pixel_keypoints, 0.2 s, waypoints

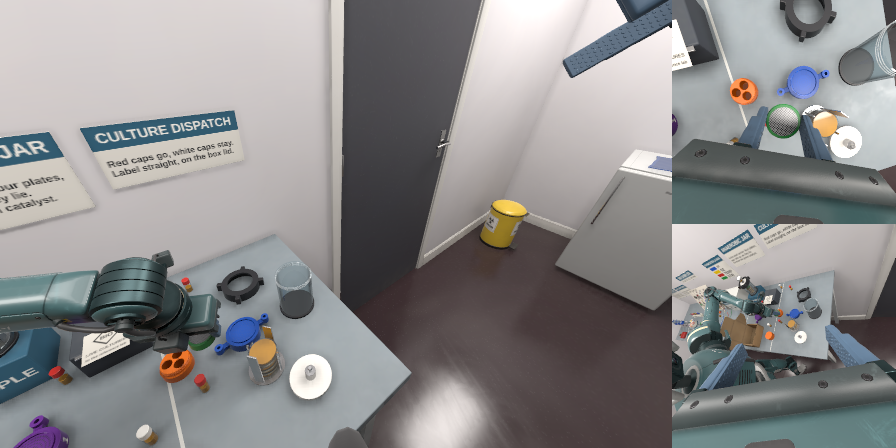R 219 -153 202, -76 39 52, 48 -20 85, 110. L -246 196 454, -7 58 81, 98 -9 15, 45. Base. Head 2 34. Camera 567, 0 -83 -56

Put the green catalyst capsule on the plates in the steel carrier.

R928075499 L363629533406654521373657535 B500500500
